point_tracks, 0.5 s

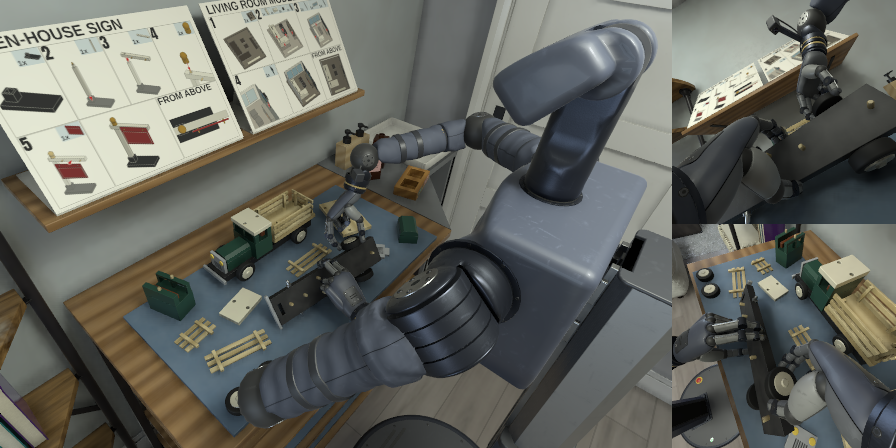R 37 47 1055, 33 92 20, -94 29 20, 47, tips 15 15 124, 23 77 125, 5 78 125, -10 43 56, -22 42 51. L -16 139 1011, -50 -5 86, 35 90 26, 65, tips 16 -7 124, 24 -87 125, 6 -87 125, -10 -43 56, -22 -42 51. Base. Camera 820, 5 -77 -63
0: (333.9, 198.2, 1.031)
1: (361.1, 237.0, 1.048)
2: (337.1, 244.2, 1.062)
3: (0.015, 0.015, 0.124)
4: (0.023, 0.077, 0.125)
5: (0.005, 0.078, 0.125)
6: (-0.010, 0.043, 0.056)
7: (-0.022, 0.042, 0.051)
10: (354.7, 287.0, 0.908)
11: (334.7, 292.3, 1.022)
12: (322.7, 263.3, 1.000)
13: (0.016, -0.007, 0.124)
14: (0.024, -0.087, 0.125)
15: (0.006, -0.087, 0.125)
16: (-0.010, -0.043, 0.056)
17: (-0.022, -0.042, 0.051)
base: (0.000, 0.000, 0.000)

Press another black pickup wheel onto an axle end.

0: (333.8, 199.0, 1.031)
1: (363.7, 236.9, 1.047)
2: (335.0, 245.7, 1.063)
3: (0.016, 0.005, 0.124)
4: (0.023, 0.087, 0.125)
5: (0.005, 0.088, 0.125)
6: (-0.010, 0.042, 0.058)
7: (-0.022, 0.041, 0.052)
10: (354.8, 287.5, 0.908)
11: (334.0, 290.2, 1.021)
12: (324.0, 266.4, 1.002)
13: (0.022, -0.057, 0.110)
14: (0.021, -0.061, 0.121)
15: (0.006, -0.061, 0.119)
16: (-0.010, -0.042, 0.056)
base: (0.000, 0.000, 0.001)
